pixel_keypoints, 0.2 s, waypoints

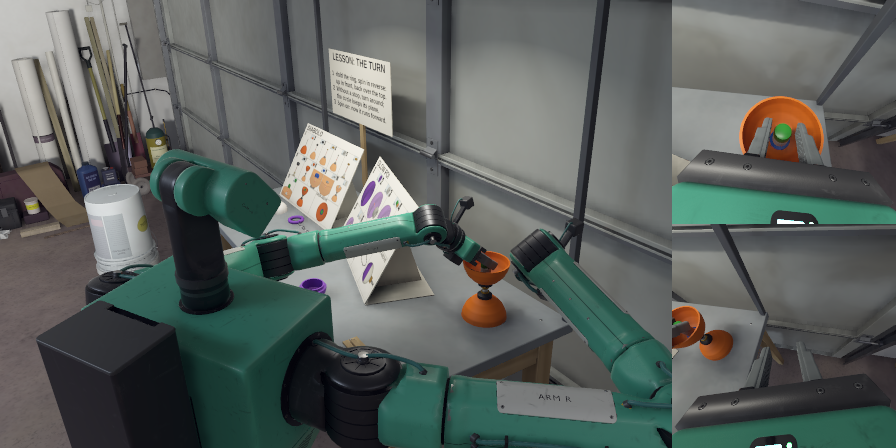R 457 136 1180, 53 40 75, 73 23 -64, 36. L 365 89 1446, 74 42 52, 39 37 -84, 34. Base. Camera 871, -7 -90 -42

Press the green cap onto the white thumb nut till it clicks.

R712571499 L617513495655550495642537495 B500500500
